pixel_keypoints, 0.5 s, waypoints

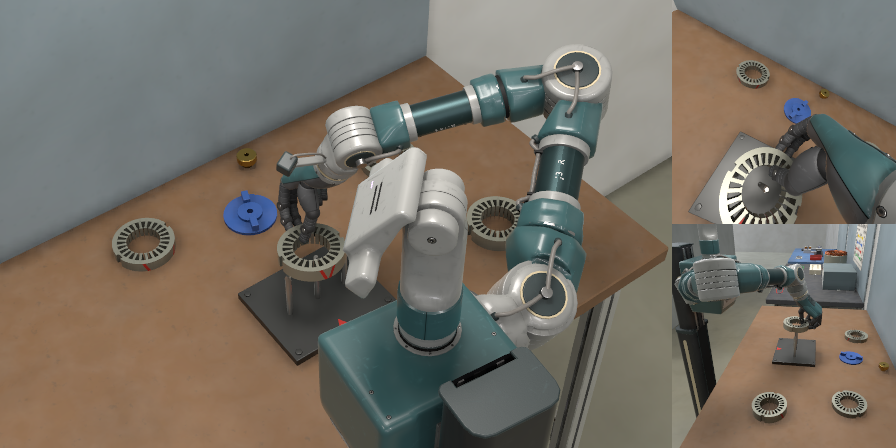R -56 9 1746, -5 88 47, -57 -41 71, 18, tips 19 30 124, 23 63 125, 5 62 124, -10 43 56, -22 42 51. Base. Camera 1420, -1 -68 -73

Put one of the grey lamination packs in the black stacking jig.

R468416506470522510460513503t502537482i498482493m500484492r500500500l500500500 B499499500
